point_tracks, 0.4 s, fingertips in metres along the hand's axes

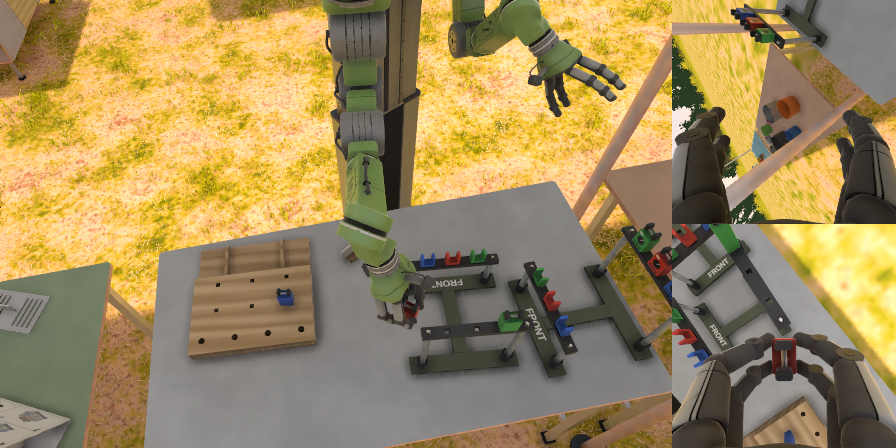R 143 171 904, 38 66 64, -48 74 -47, 19, tips 19 -17 146, 18 18 146, -18 18 146, -18 -17 146. L 569 -283 1031, 69 70 21, -29 -1 96, 126, tips 18 74 147, 18 -74 147, -18 -74 147, -18 74 147. Base. Camera 1139, -9 -57 -81
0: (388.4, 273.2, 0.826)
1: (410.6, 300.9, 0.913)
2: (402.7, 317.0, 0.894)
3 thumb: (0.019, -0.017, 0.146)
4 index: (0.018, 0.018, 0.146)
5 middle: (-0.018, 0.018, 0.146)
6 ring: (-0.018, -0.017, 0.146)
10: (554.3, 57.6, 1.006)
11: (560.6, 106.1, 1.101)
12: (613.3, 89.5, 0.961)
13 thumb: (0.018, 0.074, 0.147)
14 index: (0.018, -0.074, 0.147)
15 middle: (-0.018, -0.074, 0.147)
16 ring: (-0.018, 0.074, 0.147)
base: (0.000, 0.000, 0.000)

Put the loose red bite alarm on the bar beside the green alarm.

0: (442.3, 283.4, 0.804)
1: (458.7, 305.3, 0.897)
2: (459.5, 316.7, 0.883)
3 thumb: (0.019, 0.004, 0.136)
4 index: (0.018, -0.014, 0.130)
5 middle: (-0.018, -0.014, 0.129)
6 ring: (-0.018, 0.016, 0.129)
10: (554.4, 57.7, 1.006)
11: (560.7, 106.2, 1.101)
12: (613.4, 89.6, 0.961)
